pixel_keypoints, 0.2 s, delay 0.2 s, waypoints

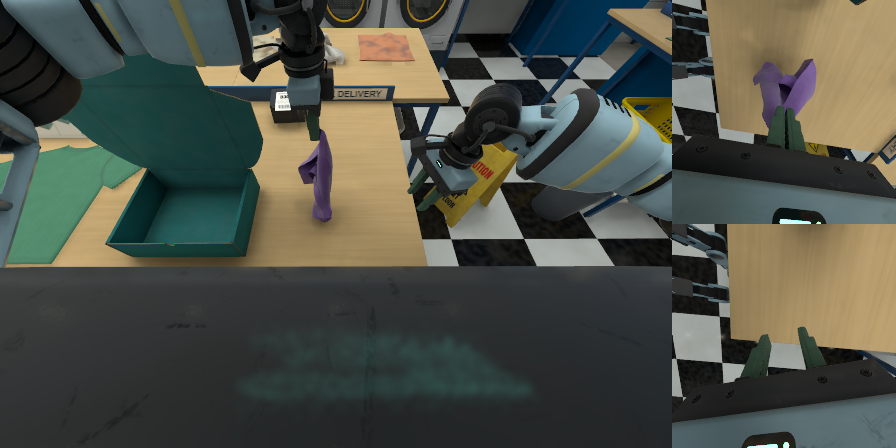R 190 -61 515, -24 51 82, -31 -84 44, 39. L -44 -189 463, 5 50 86, 2 -87 50, 2. Base. Head 0 60. Camera 561, 0 -50 -87

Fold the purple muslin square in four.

R632412457591485455582452461 L453197266474325320474333323 B500500500 E500497
